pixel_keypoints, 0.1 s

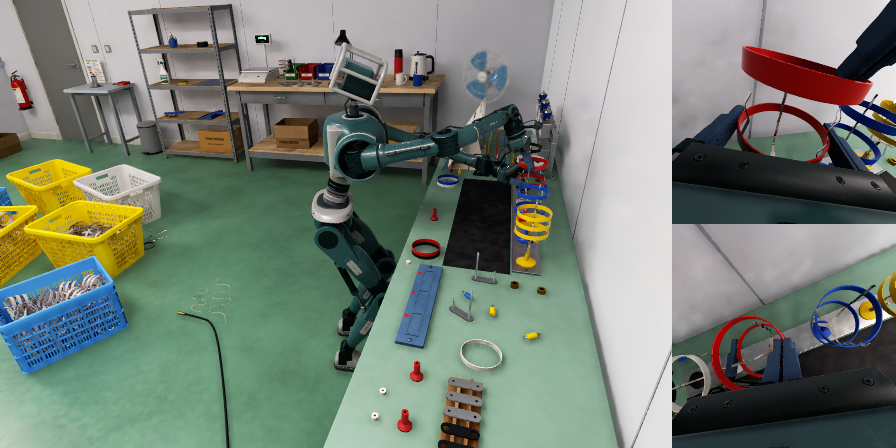R 726 -220 1646, 48 86 19, -50 44 -75, 1. L 766 -169 1717, 71 37 -59, -70 37 -61, 106. Base. Camera 887, -6 -88 -47

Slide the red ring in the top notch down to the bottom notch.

R679368500692410497692411503 L665426505687447507700434503 B500500500
